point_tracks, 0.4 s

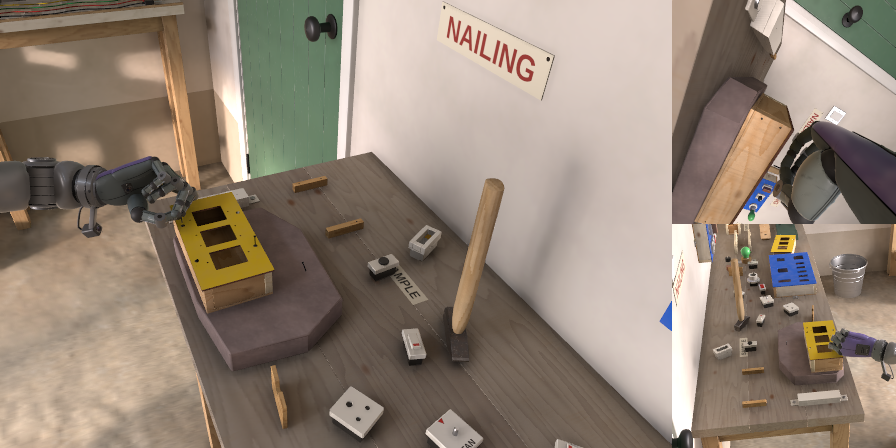R -223 -11 794, 72 53 -45, 69 -58 43, 0, tips 17 42 102, 21 51 102, 5 41 111, -8 30 73, -17 28 66. Base. Camera 601, 3 -79 -62
0: (137.1, 175.3, 0.848)
1: (177.2, 219.4, 0.790)
2: (188.3, 211.6, 0.799)
3: (0.017, 0.042, 0.102)
4: (0.021, 0.051, 0.102)
5: (0.005, 0.041, 0.111)
6: (-0.008, 0.030, 0.073)
7: (-0.017, 0.028, 0.066)
base: (0.000, 0.000, 0.000)

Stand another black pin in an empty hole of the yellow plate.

0: (138.6, 182.6, 0.857)
1: (178.4, 226.8, 0.799)
2: (189.4, 219.0, 0.807)
3: (0.018, 0.044, 0.102)
4: (0.020, 0.049, 0.100)
6: (-0.008, 0.030, 0.072)
7: (-0.016, 0.028, 0.066)
